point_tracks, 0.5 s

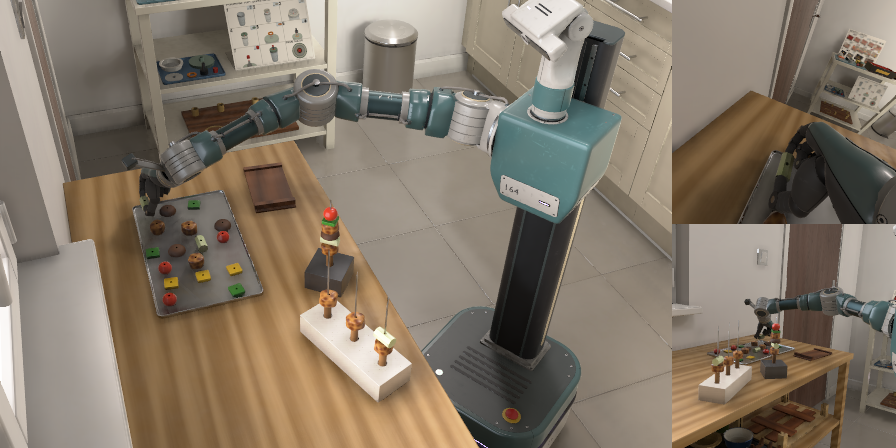R -435 -40 1668, -37 78 50, -36 -62 70, 18, tips 17 23 106, 17 69 107, 6 44 66, -10 41 59, -21 40 53. Base. Camera 1820, 2 -78 -63
0: (156.1, 161.7, 1.608)
1: (144.7, 210.4, 1.655)
2: (141.6, 200.2, 1.682)
3: (0.017, 0.023, 0.106)
4: (0.017, 0.069, 0.107)
5: (0.006, 0.044, 0.066)
6: (-0.010, 0.041, 0.059)
7: (-0.021, 0.040, 0.053)
base: (0.000, 0.000, 0.000)

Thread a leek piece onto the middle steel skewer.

0: (186.5, 157.7, 1.538)
1: (174.2, 209.5, 1.581)
2: (168.5, 200.3, 1.604)
3: (0.016, 0.025, 0.105)
4: (0.017, 0.066, 0.106)
5: (0.006, 0.045, 0.065)
6: (-0.011, 0.042, 0.058)
7: (-0.020, 0.040, 0.053)
